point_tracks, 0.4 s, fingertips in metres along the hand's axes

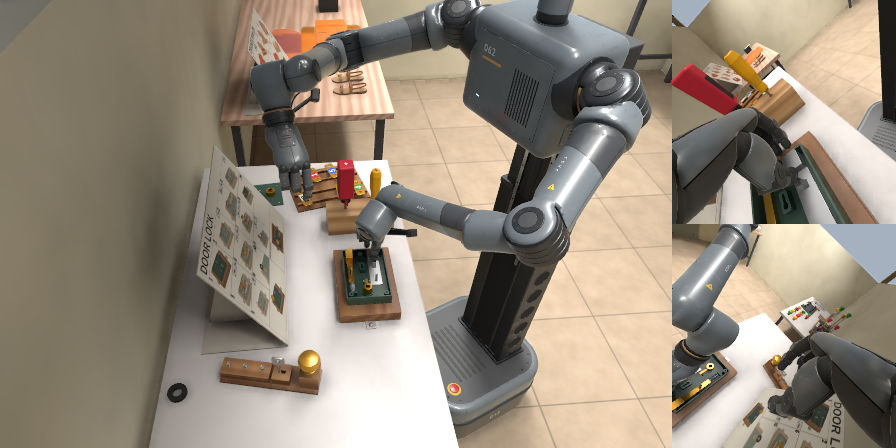R -79 -76 1044, 1 73 68, 30 65 -70, 24, tips 17 18 124, 26 74 125, 6 44 75, -13 40 67. L 95 65 1297, -1 73 68, 5 68 -73, 28, tips 17 -25 123, 26 -70 124, 6 -69 125, -14 -43 56. Base. Camera 1005, -1 -73 -69
0: (294.0, 138.6, 0.962)
1: (294.9, 180.9, 1.059)
2: (300.2, 193.4, 1.028)
3 thumb: (0.017, 0.018, 0.124)
4 index: (0.026, 0.074, 0.125)
5 middle: (0.006, 0.044, 0.075)
6 ring: (-0.013, 0.040, 0.067)
10: (374.2, 213.7, 1.216)
11: (372.2, 254.6, 1.280)
12: (370.3, 241.3, 1.315)
13 thumb: (0.017, -0.025, 0.123)
14 index: (0.026, -0.070, 0.124)
15 middle: (0.006, -0.069, 0.125)
16 ring: (-0.014, -0.043, 0.056)
base: (0.000, 0.000, 0.000)

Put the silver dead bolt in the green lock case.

0: (294.0, 138.7, 0.962)
1: (294.9, 180.9, 1.059)
2: (300.2, 193.6, 1.028)
3 thumb: (0.017, 0.019, 0.124)
6 ring: (-0.013, 0.040, 0.066)
10: (374.5, 212.9, 1.213)
11: (372.6, 254.9, 1.275)
12: (370.5, 239.8, 1.315)
13 thumb: (0.017, -0.020, 0.123)
15 middle: (0.006, -0.071, 0.125)
16 ring: (-0.013, -0.043, 0.057)
